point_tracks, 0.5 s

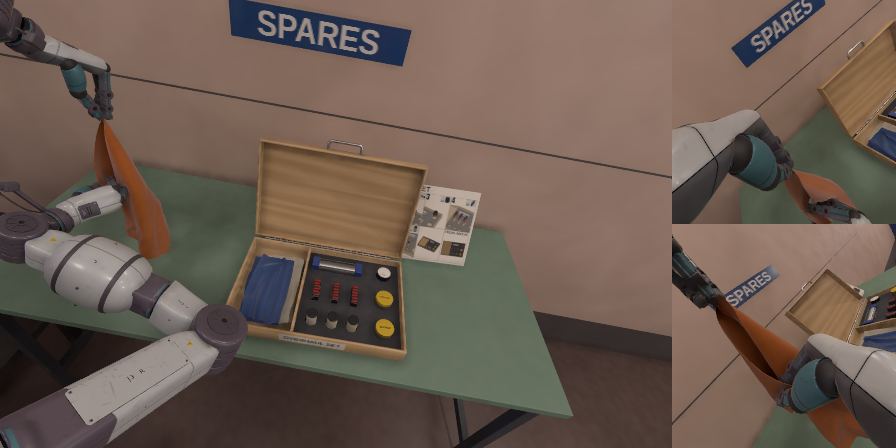R -621 -109 864, -37 -45 81, 93 -15 34, 0, tips 20 50 154, 31 64 155, 7 60 154. L -554 -264 747, -14 73 67, -36 59 -72, 0, tips 21 -54 152, 31 -66 156, 7 -52 149. Base. Camera 928, 13 -73 -67
0: (95.9, 200.3, 0.767)
1: (101.9, 183.2, 0.861)
2: (110.5, 182.4, 0.868)
3: (0.020, 0.050, 0.154)
4: (0.031, 0.064, 0.155)
5: (0.007, 0.060, 0.154)
10: (78.1, 55.2, 0.666)
11: (94.9, 112.0, 0.739)
12: (102.5, 109.1, 0.754)
13: (0.021, -0.054, 0.152)
14: (0.031, -0.066, 0.156)
15: (0.007, -0.052, 0.149)
base: (0.000, 0.000, 0.000)

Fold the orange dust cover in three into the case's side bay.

0: (95.9, 200.3, 0.767)
1: (101.7, 183.2, 0.861)
2: (110.6, 182.4, 0.868)
3: (0.027, 0.092, 0.134)
4: (0.028, 0.036, 0.142)
5: (0.007, 0.048, 0.148)
10: (78.1, 55.1, 0.666)
11: (94.7, 112.0, 0.739)
12: (102.6, 109.0, 0.754)
13: (0.027, -0.088, 0.134)
14: (0.028, -0.035, 0.141)
15: (0.007, -0.049, 0.147)
